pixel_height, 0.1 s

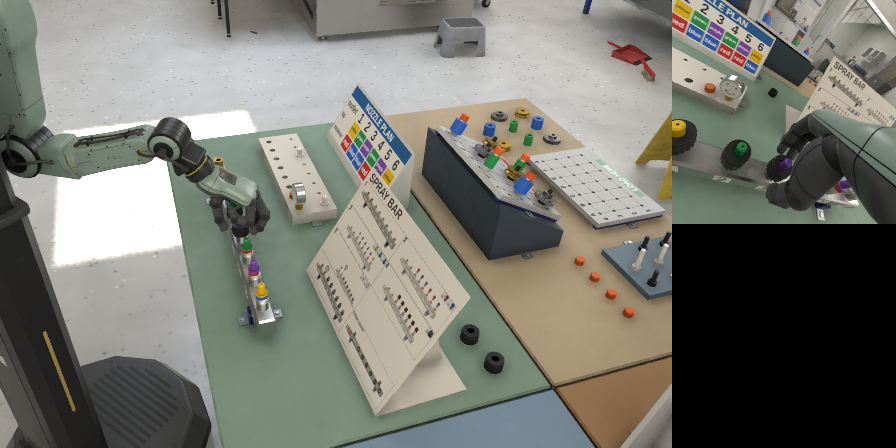R -193 860 1100, 0 100 0, 100 0 2, 47, tips 20 22 149, 31 89 150, 8 88 150, -13 48 79. Base. Camera 977, 2 61 79, 100 -3 0

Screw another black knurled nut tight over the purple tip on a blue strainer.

R239224116500496500499t500501500i500500500m500499500r500501500 B500500500
